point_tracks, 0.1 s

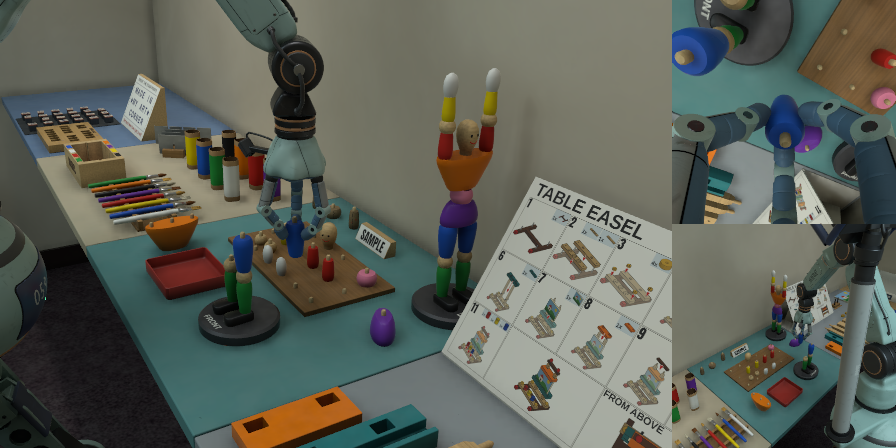R -63 6 1046, -2 92 40, 87 -18 46, 25, tips 0 -20 146, 19 10 147, -17 10 146. Base. Camera 593, 2 -92 -40
0: (294.2, 152.7, 0.999)
1: (281.0, 229.7, 1.036)
2: (307.0, 224.5, 1.057)
3: (0.000, -0.020, 0.146)
4: (0.019, 0.010, 0.147)
5: (-0.017, 0.010, 0.146)
base: (0.000, 0.000, 0.000)

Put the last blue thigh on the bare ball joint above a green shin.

0: (261.7, 128.3, 0.999)
1: (255.0, 206.2, 1.036)
2: (270.0, 201.7, 1.055)
3: (0.000, -0.012, 0.143)
4: (0.006, 0.004, 0.141)
5: (-0.006, 0.003, 0.141)
